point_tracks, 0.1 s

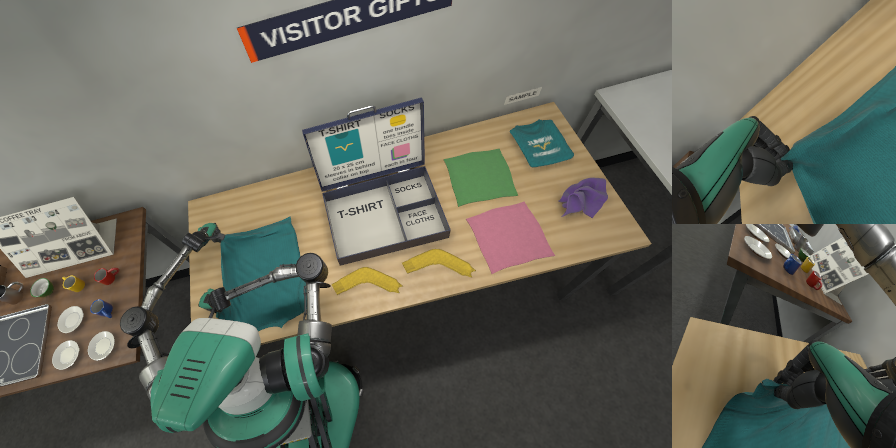R -463 334 1500, 16 46 87, -94 -21 28, 0, tips 13 37 125, 22 49 125, 4 51 126, -12 47 122, -28 49 109. L -506 64 1675, 16 45 88, 12 87 -47, 0, tips 14 -40 124, 21 -52 126, 4 -44 124, -13 -47 121, -27 -49 109. Base. Camera 2270, -16 -46 -87
0: (202.0, 300.0, 1.395)
1: (218.3, 309.5, 1.497)
2: (213.9, 308.1, 1.503)
3: (0.013, 0.037, 0.125)
4: (0.022, 0.049, 0.125)
5: (0.004, 0.051, 0.126)
6: (-0.012, 0.047, 0.122)
7: (-0.028, 0.049, 0.109)
10: (206.0, 225.4, 1.570)
11: (218.6, 239.8, 1.670)
12: (218.7, 235.7, 1.680)
13: (0.014, -0.040, 0.124)
14: (0.021, -0.052, 0.126)
15: (0.004, -0.044, 0.124)
16: (-0.013, -0.047, 0.121)
17: (-0.027, -0.049, 0.109)
base: (0.000, 0.000, 0.000)

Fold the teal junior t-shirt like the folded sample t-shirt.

0: (204.3, 297.6, 1.383)
1: (220.6, 307.4, 1.485)
2: (216.2, 306.0, 1.491)
3: (0.020, 0.073, 0.108)
4: (0.019, 0.030, 0.116)
5: (0.005, 0.041, 0.120)
10: (207.7, 223.7, 1.562)
11: (220.2, 238.2, 1.663)
12: (220.4, 234.1, 1.672)
13: (0.019, -0.069, 0.109)
14: (0.019, -0.032, 0.117)
15: (0.005, -0.038, 0.121)
17: (-0.027, -0.050, 0.109)
